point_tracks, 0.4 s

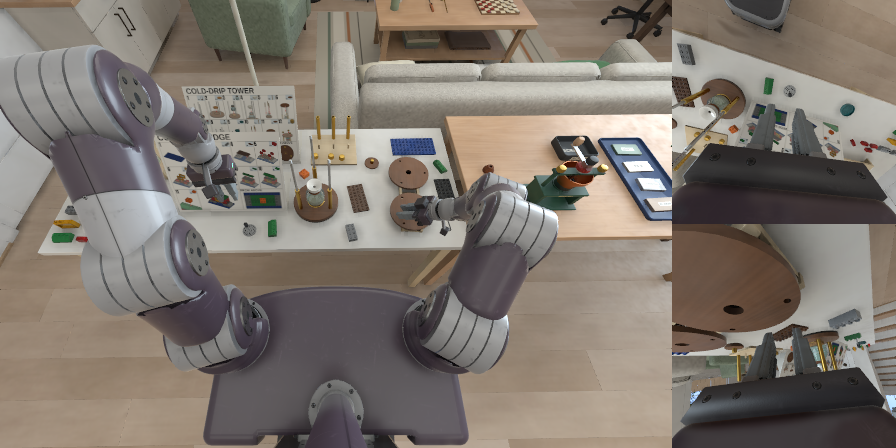R 242 -45 976, -62 0 79, -52 75 -41, 26. L -284 -77 708, 0 47 88, -99 12 -6, 26. Base. Head 0 62. Camera 1625, 0 -47 -88
0: (431.5, 209.3, 0.882)
1: (404.4, 206.1, 0.986)
2: (399.1, 215.4, 0.967)
10: (207.5, 163.2, 0.602)
11: (217.7, 194.7, 0.707)
12: (235.7, 192.7, 0.709)
base: (0.000, 0.000, 0.000)
head: (-0.001, 1.083)

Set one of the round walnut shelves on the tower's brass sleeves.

0: (436.9, 210.9, 0.882)
1: (409.9, 207.3, 0.988)
2: (404.4, 216.4, 0.970)
